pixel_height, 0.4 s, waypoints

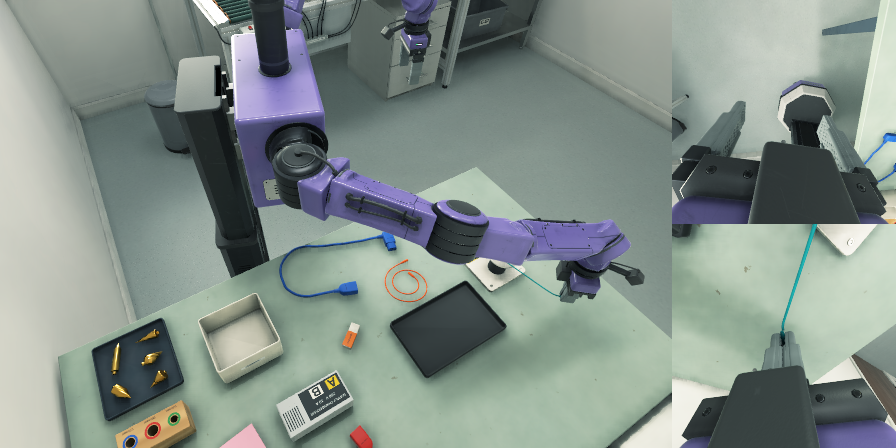R 541 846 459, 13 99 -2, 26 -2 97, 5. L 221 672 1129, 0 100 0, 18 0 -98, 94. Base. Camera 921, 0 78 62, 100 0 0

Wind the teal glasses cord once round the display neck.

R548288023501500500495 L408070249 B500500500
